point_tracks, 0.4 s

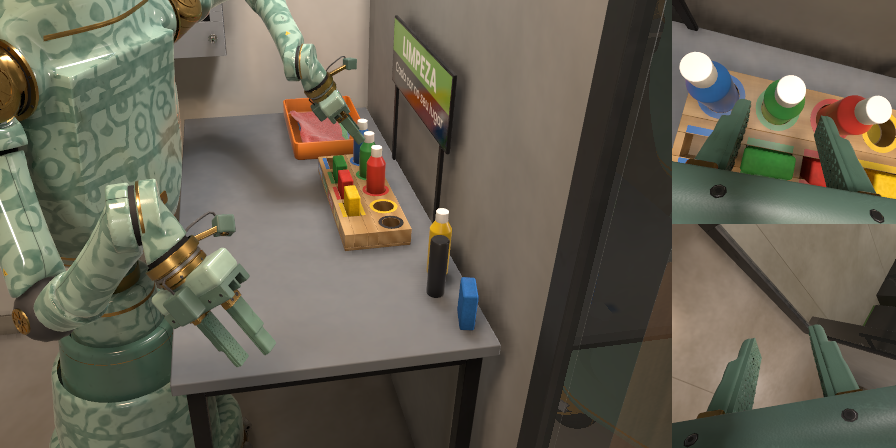R -103 151 805, 60 77 20, 71 -41 -57, 41. L 45 -209 1515, 58 64 51, 18 51 -84, 54. Base. Camera 763, 0 -85 -52
0: (185.3, 272.5, 0.781)
1: (233.7, 355.0, 0.823)
2: (266.1, 339.9, 0.788)
10: (324.0, 92.4, 1.453)
11: (358.4, 137.8, 1.483)
12: (351.6, 125.1, 1.546)
base: (0.000, 0.000, 0.000)

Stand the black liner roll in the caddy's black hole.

0: (185.3, 272.8, 0.781)
1: (233.7, 355.2, 0.823)
2: (266.1, 340.1, 0.788)
10: (314.8, 84.2, 1.403)
11: (349.5, 132.3, 1.428)
12: (345.4, 119.9, 1.489)
